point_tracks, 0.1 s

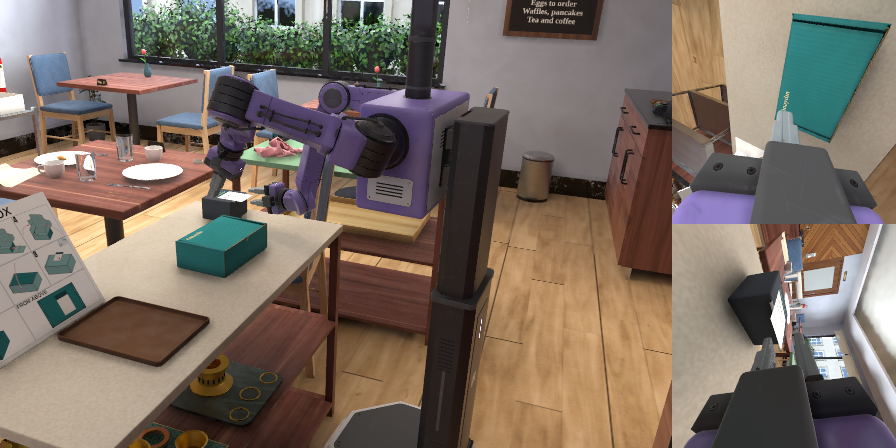R -270 -93 1956, -80 -10 60, -11 -95 -31, 30. L -336 -88 1623, -41 78 48, 83 54 -17, 0. Base. Camera 722, 3 -93 -36
0: (280.4, 197.7, 1.885)
1: (254.7, 202.2, 1.964)
2: (252.4, 187.7, 1.949)
10: (226.8, 154.8, 1.566)
11: (215.8, 193.0, 1.622)
12: (210.0, 189.2, 1.625)
base: (0.000, 0.000, 0.000)

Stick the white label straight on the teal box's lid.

0: (276.0, 204.0, 1.905)
1: (249.8, 205.1, 1.982)
2: (248.7, 190.9, 1.965)
10: (226.6, 154.9, 1.567)
11: (215.6, 193.1, 1.623)
12: (209.8, 189.3, 1.626)
